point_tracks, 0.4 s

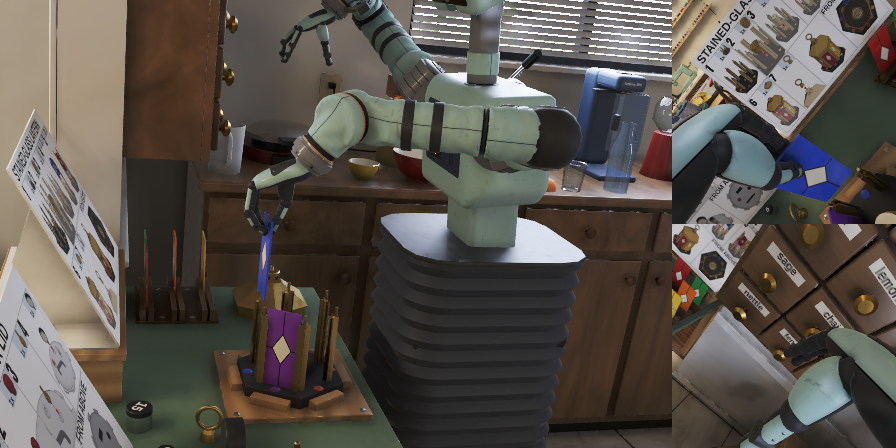R -63 -359 1796, -11 95 30, -96 -3 -26, 81, tips 13 -10 103, 18 89 104, 3 90 105. L -101 4 1225, -11 94 33, 99 7 14, 0, tips 13 -34 104, 17 -46 105, 4 -44 104. Base. Camera 649, 11 -95 -30
0: (311.5, 2.4, 1.760)
1: (328.2, 60.7, 1.809)
2: (283.5, 56.9, 1.782)
3: (0.013, -0.010, 0.103)
4: (0.018, 0.089, 0.104)
5: (0.003, 0.090, 0.105)
10: (274.2, 148.0, 1.186)
11: (273.7, 226.3, 1.226)
12: (260.4, 225.3, 1.224)
13: (0.013, -0.034, 0.104)
14: (0.017, -0.046, 0.105)
15: (0.004, -0.044, 0.104)
base: (0.000, 0.000, 0.000)

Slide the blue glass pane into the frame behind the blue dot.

0: (311.4, 2.5, 1.760)
1: (328.2, 60.7, 1.809)
2: (283.4, 57.0, 1.782)
10: (273.6, 159.6, 1.189)
11: (273.2, 237.0, 1.231)
12: (259.8, 236.0, 1.228)
13: (0.013, -0.042, 0.102)
14: (0.017, -0.042, 0.103)
15: (0.004, -0.041, 0.102)
